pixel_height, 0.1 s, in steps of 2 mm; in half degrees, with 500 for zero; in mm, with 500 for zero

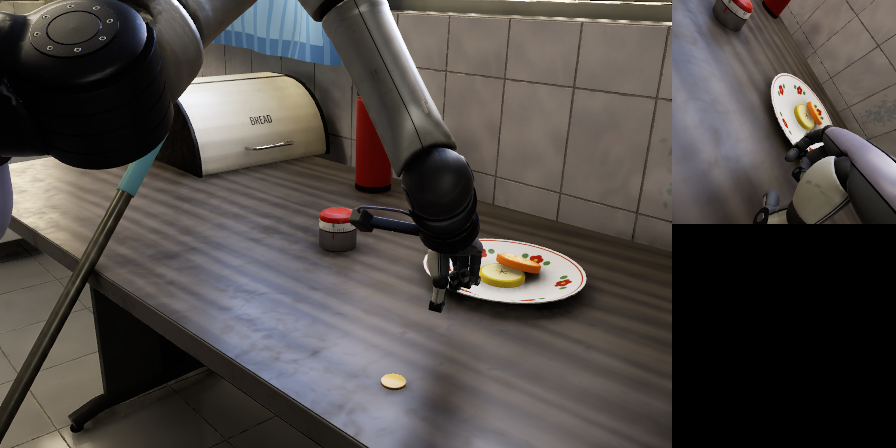R 136 358 715, 0 100 0, 47 0 88, 23, tips 14 15 90, 13 64 91, 5 36 62, -9 34 55. Camera 1156, 0 34 94, 100 -1 0

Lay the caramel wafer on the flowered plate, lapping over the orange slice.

R418328396500495500501t500499500i500501500m500500500r500500501
